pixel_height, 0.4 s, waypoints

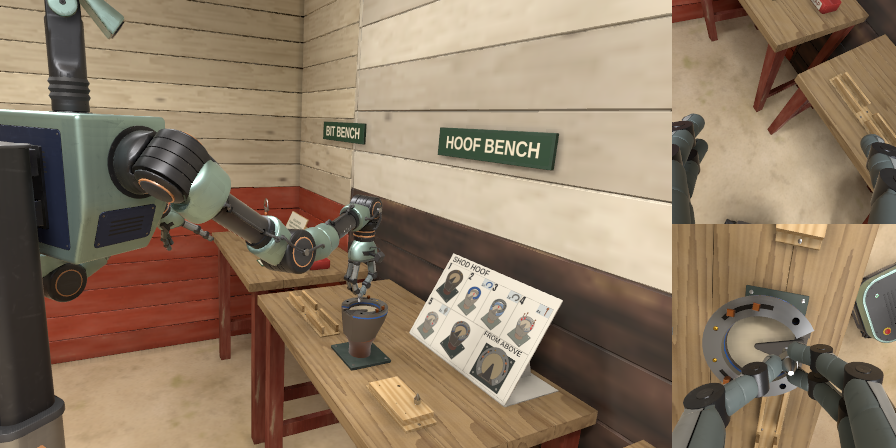R 90 460 1194, 0 100 0, -79 0 -61, 3, tips 0 -10 145, 12 11 147, -12 9 147. L -455 395 1395, 33 75 58, 95 -25 -21, 126, tips 0 75 145, 12 -74 147, -12 -74 147. Base. Camera 675, 1 22 97, 100 -4 0

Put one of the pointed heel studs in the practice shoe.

R348284210501486500497t500511495i500490496m500490496 L188240279500500500499t500500500i500501500m500501500 B500500500
